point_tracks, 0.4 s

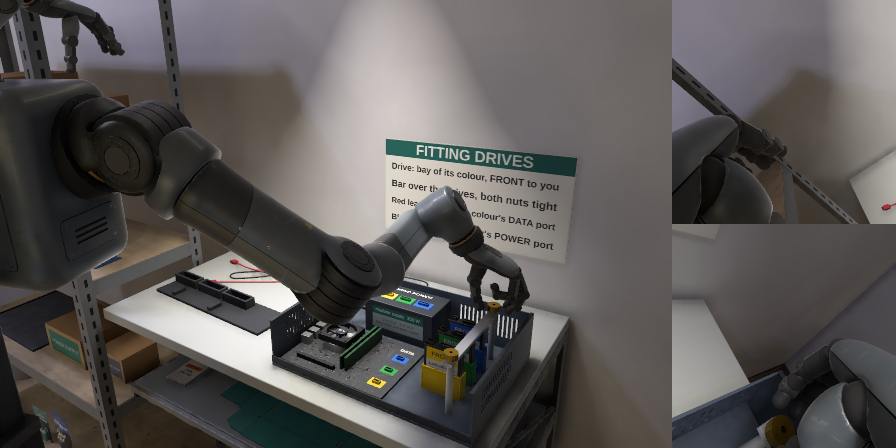R 303 153 1052, 3 94 34, 99 1 -12, 35, tips 17 21 123, 26 73 124, 6 73 124, -13 40 66. L -499 -342 1133, 11 82 56, -47 54 -70, 96, tips 17 13 122, 29 -106 123, 6 -107 125, -18 -107 121. Base. Camera 636, -3 -94 -34
0: (497.8, 244.8, 1.011)
1: (478.6, 302.6, 1.055)
2: (508.2, 303.4, 1.048)
3: (0.017, 0.021, 0.123)
4: (0.026, 0.073, 0.124)
5: (0.006, 0.073, 0.124)
6: (-0.013, 0.040, 0.066)
10: (70.9, -4.2, 1.066)
11: (70.2, 66.5, 1.093)
12: (114.2, 48.2, 1.174)
13: (0.017, 0.013, 0.122)
14: (0.029, -0.106, 0.123)
15: (0.006, -0.107, 0.125)
16: (-0.018, -0.107, 0.121)
base: (0.000, 0.000, 0.000)

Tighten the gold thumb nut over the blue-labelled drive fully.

0: (497.7, 244.6, 1.011)
1: (481.2, 302.5, 1.054)
2: (505.5, 303.1, 1.049)
3: (0.017, 0.025, 0.123)
4: (0.026, 0.067, 0.124)
5: (0.006, 0.066, 0.124)
base: (0.000, 0.000, -0.001)
